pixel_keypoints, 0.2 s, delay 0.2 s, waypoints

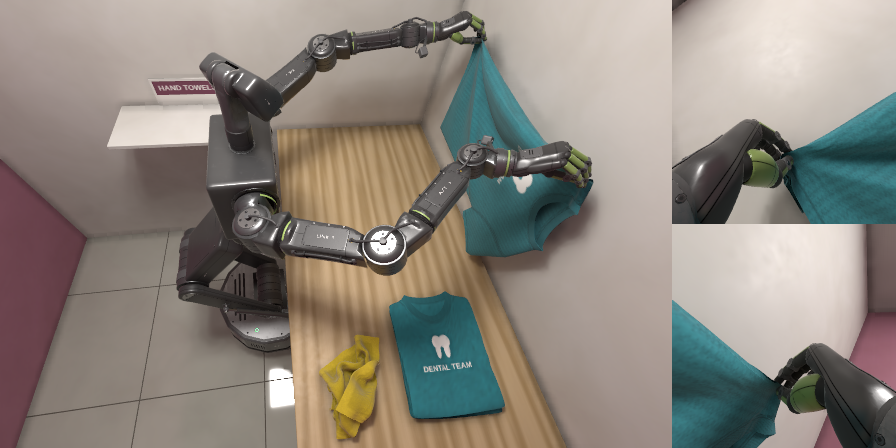R 526 -102 684, 83 54 13, 45 -50 -74, 0, tips 13 44 123, 22 56 126, 4 52 124, -12 49 122, -27 51 109. L 463 -597 1021, 88 28 40, -48 42 77, 0, tips 20 -49 120, 24 -62 127, 4 -52 123, -13 -52 121, -28 -53 109. Base. Camera 1020, 7 -56 -82

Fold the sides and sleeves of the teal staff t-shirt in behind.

R698383500734433500743425500t504515494i498487495m500498500r500501500l500500500 L614195499t501471480i495528488m501506497r500500500l500500500 B500500500
